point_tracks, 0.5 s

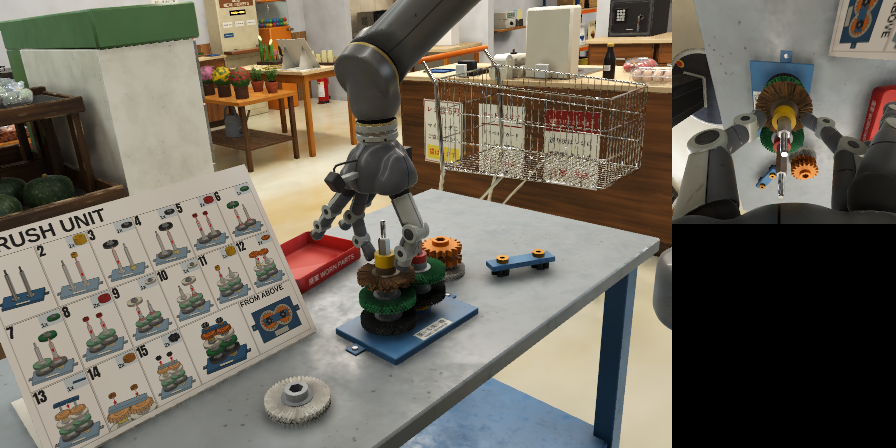R 75 43 906, 9 93 35, -66 -21 72, 46, tips 0 -36 175, 30 124 157, 0 33 178, -30 122 159. Base. Camera 1306, -9 -93 -35
0: (378.8, 175.9, 0.864)
1: (399.7, 256.3, 0.883)
2: (368.7, 245.8, 0.930)
3: (0.000, -0.036, 0.175)
4: (0.030, 0.124, 0.157)
5: (0.000, 0.033, 0.178)
6: (-0.030, 0.122, 0.159)
base: (0.000, 0.000, 0.000)

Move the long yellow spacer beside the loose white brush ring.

0: (379.0, 175.6, 0.864)
1: (393.8, 254.1, 0.891)
2: (374.2, 247.4, 0.921)
3: (0.000, -0.024, 0.176)
4: (0.030, 0.125, 0.157)
5: (0.000, 0.020, 0.178)
6: (-0.030, 0.125, 0.156)
